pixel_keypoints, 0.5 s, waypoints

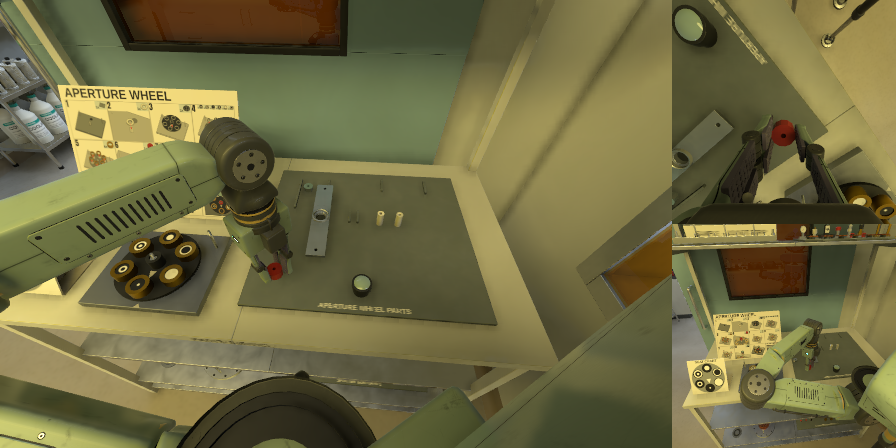R -117 82 509, 1 68 73, -70 53 -48, 27. Base. Camera 1310, 0 -67 -74

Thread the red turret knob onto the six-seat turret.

R362483516392539515380560514 B500500500
